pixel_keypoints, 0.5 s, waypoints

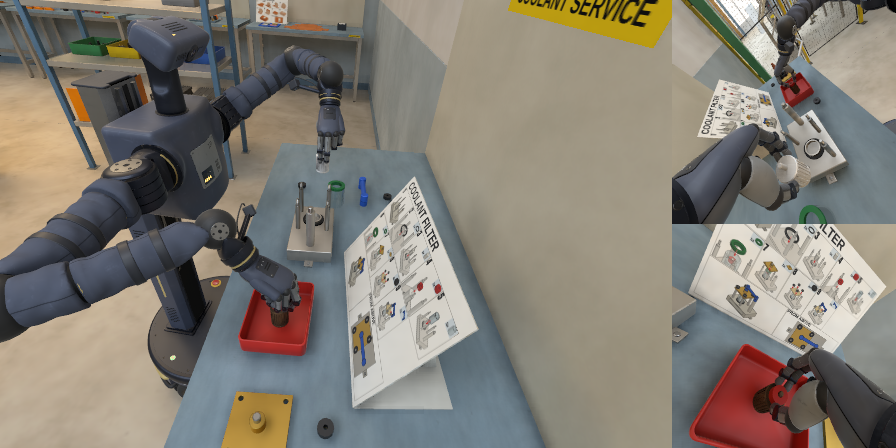R -123 170 700, -6 78 62, 98 17 -11, 23, tips 15 25 124, 24 63 125, 6 62 126, -10 40 66, -21 39 60. L -37 -203 948, -7 78 63, -5 -63 77, 33, tips 15 -23 124, 24 -70 126, 6 -70 125, -10 -43 56, -22 -42 51. Base. Camera 1497, 6 -78 -62

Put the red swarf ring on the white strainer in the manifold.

R440557500438613499448617502t501516497i498490498m500497498r500500495l501501496 L482358454480414452481423463t501486497i499509498m500506498r500499500l500500500 B500500500
